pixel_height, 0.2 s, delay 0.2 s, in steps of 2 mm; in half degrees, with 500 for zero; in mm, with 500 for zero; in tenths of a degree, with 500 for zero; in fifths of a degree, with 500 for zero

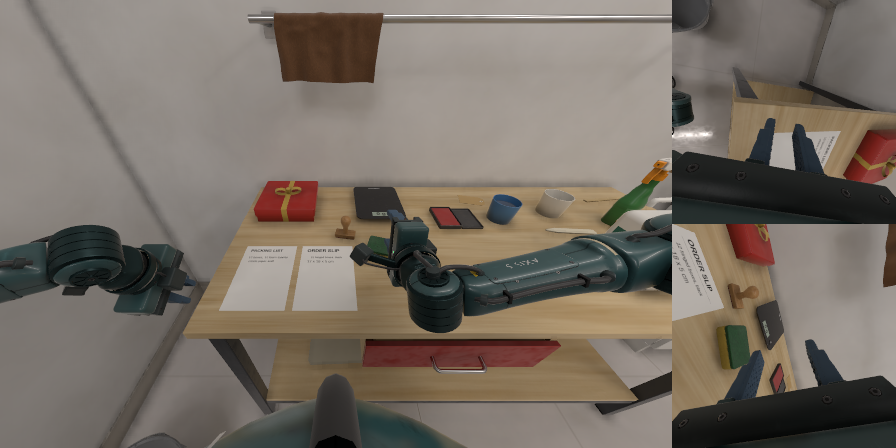R 116 296 362, -2 26 97, 0 -97 26, 55. L -312 395 280, -1 92 40, 0 -40 92, 24. Base. Head 0 38. Camera 1216, 0 62 79, 100 0 0

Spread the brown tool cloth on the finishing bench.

R391228460500500500500 L184290410 B510526500
